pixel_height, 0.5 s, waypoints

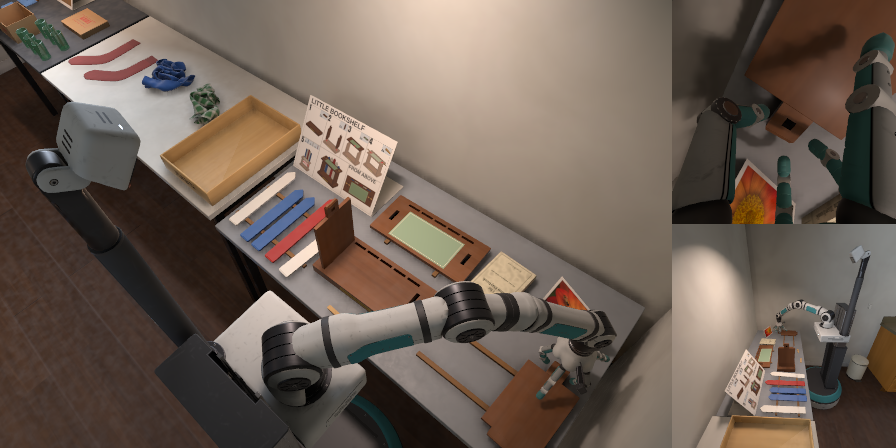R 510 1318 461, -1 100 0, -43 -1 90, 65, tips 0 -41 147, 111 -36 131, 24 33 147, -24 32 147, -111 -36 130. Base. Camera 1365, -7 79 60, 100 9 0

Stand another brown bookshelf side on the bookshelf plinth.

R559368026500499499501t500499500i504499496m500500500r500500500l498500499 B500500500
